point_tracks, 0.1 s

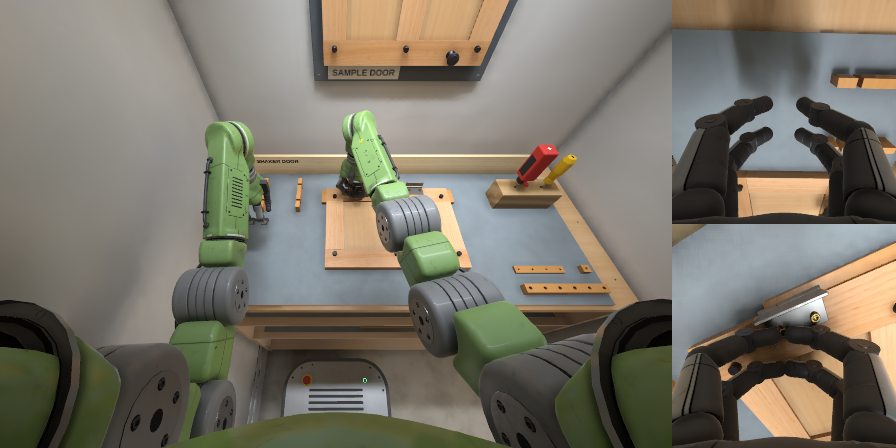R 61 -103 849, 0 56 83, 93 31 -21, 3, tips 18 -10 130, 18 9 132, -18 6 130, -18 -6 129. L -220 -30 725, 0 56 83, 0 -83 56, 22, tips 19 19 146, 18 -19 147, -18 -20 147, -18 20 146. Base. Head 0 56. Camera 689, 0 -56 -83
0: (355.4, 166.5, 0.749)
1: (349.9, 191.8, 0.851)
2: (356.2, 193.8, 0.847)
3: (0.018, -0.010, 0.130)
4: (0.018, 0.009, 0.132)
5: (-0.018, 0.006, 0.130)
6: (-0.018, -0.006, 0.129)
10: (247.6, 184.6, 0.626)
11: (260.9, 206.9, 0.737)
12: (258.4, 218.7, 0.714)
13: (0.019, 0.019, 0.146)
14: (0.018, -0.019, 0.147)
15: (-0.018, -0.020, 0.147)
16: (-0.018, 0.020, 0.146)
base: (0.000, 0.000, 0.000)
head: (-0.002, 0.978)

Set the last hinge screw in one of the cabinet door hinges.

0: (355.4, 167.3, 0.751)
1: (350.3, 192.7, 0.853)
2: (355.8, 194.3, 0.849)
3: (0.018, -0.007, 0.129)
4: (0.018, 0.002, 0.128)
5: (-0.018, 0.002, 0.127)
6: (-0.018, -0.003, 0.127)
10: (247.7, 184.5, 0.626)
11: (261.0, 206.9, 0.737)
12: (258.5, 218.7, 0.714)
13: (0.019, 0.019, 0.147)
